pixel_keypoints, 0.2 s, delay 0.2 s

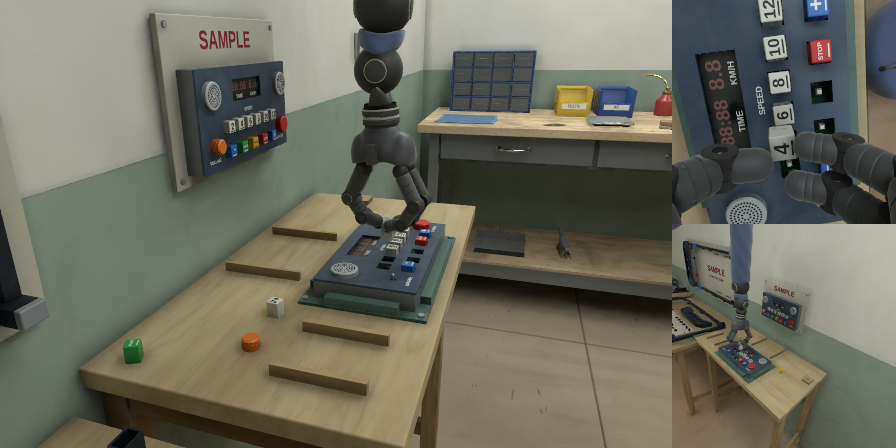R 88 6 883, 8 94 32, 86 9 -49, 11, tips 0 -19 158, 15 16 160, -15 12 159. Base. Camera 404, -2 -94 -34

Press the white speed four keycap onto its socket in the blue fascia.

R545423490542523488553525494t500503498i500496498m500500499 B500500500
